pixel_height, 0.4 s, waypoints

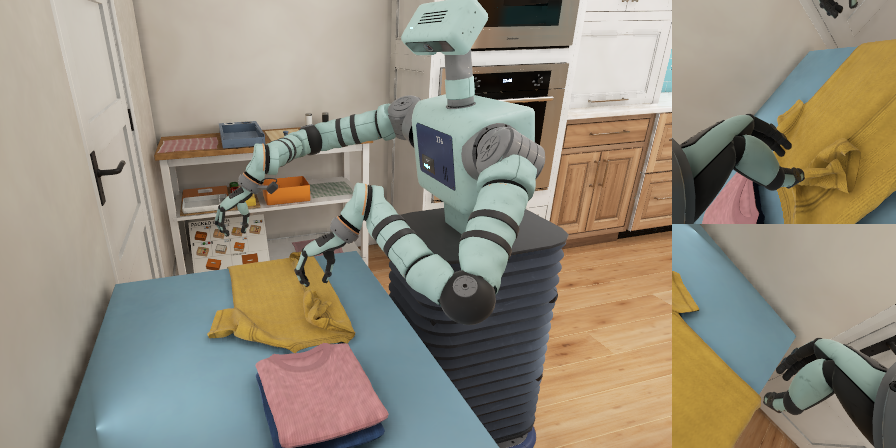R -270 467 1087, 0 100 0, -95 0 -30, 28, tips 13 19 104, 18 60 105, 3 60 105. L -54 492 872, -8 100 -2, 96 8 25, 29, tips 13 -19 105, 18 -60 105, 3 -60 105. Base. Camera 588, -1 39 92, 100 2 0

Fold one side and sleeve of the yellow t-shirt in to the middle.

R234230121500500500499t500500500i500501500m500501500 L328289051499500505501t500500500i500500500m500500500
